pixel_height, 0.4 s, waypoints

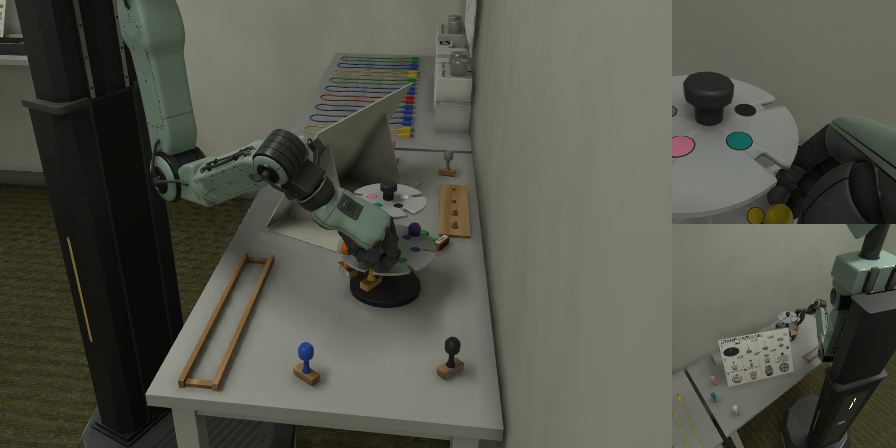R 60 613 1015, 14 94 32, 91 1 -41, 17, tips 19 38 148, 30 75 149, 8 74 149, -13 52 67. Base. Camera 728, 0 47 88, 100 0 0

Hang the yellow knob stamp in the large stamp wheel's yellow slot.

R353250114500526501485t501507499i499496499m500495498r500500501
